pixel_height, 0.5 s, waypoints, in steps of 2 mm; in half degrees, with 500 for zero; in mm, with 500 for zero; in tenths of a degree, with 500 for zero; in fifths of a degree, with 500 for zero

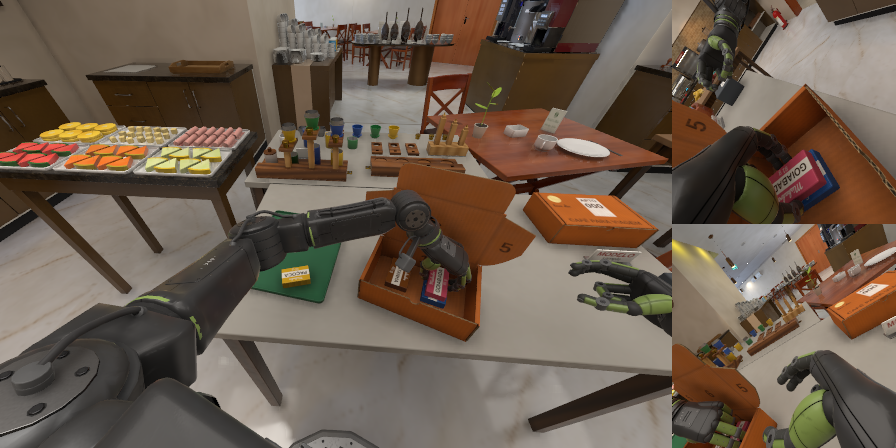R 456 387 263, -86 31 42, 44 -1 90, 52, tips 15 13 124, 24 81 125, 6 80 125, -10 40 66, -21 39 59. L 245 493 344, 7 99 15, -92 1 39, 45, tips 15 -16 124, 24 -75 126, 6 -75 125, -10 -42 56, -22 -42 51. Base. Head 25 42. Camera 1340, 0 67 74, 100 0 0

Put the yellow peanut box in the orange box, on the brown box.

R582283476500500500499t500501500i500500500m500500500r500500500l500500500 L439277429500500501511t501504500i500492500m500493500r500502506l501502507 B500500500 E499500
